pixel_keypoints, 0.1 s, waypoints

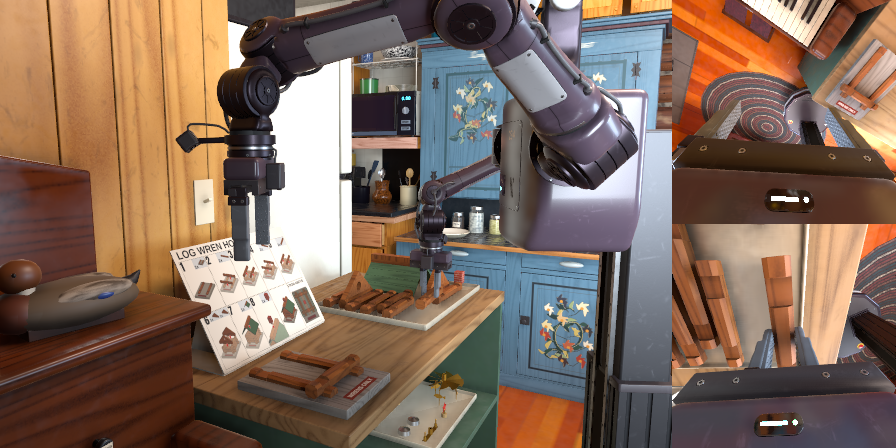R 270 196 1549, 0 99 14, 89 6 -45, 26. L -117 28 762, 1 99 14, 9 -14 99, 110. Base. Camera 499, -1 -99 -14

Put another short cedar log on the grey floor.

R577535464573598461580600468 L413400500426516500404542500 B500500500
